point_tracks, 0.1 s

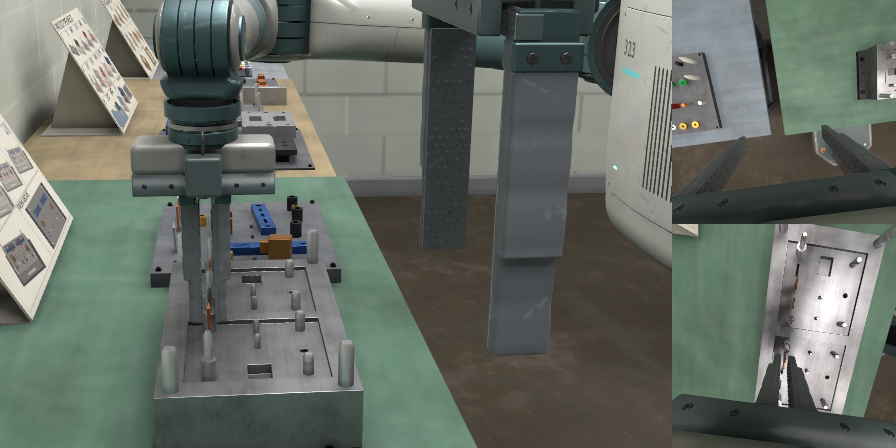R -124 81 941, -1 96 30, 99 -2 11, 11. L 68 22 471, -1 96 29, -12 -29 95, 128. Base. Camera 435, 1 -96 -29
0: (203.8, 186.4, 0.906)
1: (191.0, 306.7, 0.940)
2: (223.6, 305.7, 0.943)
10: (489.2, 15.3, 0.436)
11: (440.4, 222.8, 0.541)
12: (521.2, 327.9, 0.401)
base: (0.000, 0.000, 0.000)

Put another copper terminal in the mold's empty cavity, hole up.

0: (204.2, 182.3, 0.904)
1: (188.2, 303.0, 0.938)
2: (226.8, 301.9, 0.942)
10: (488.8, 14.8, 0.436)
11: (440.1, 222.6, 0.541)
12: (520.9, 327.1, 0.401)
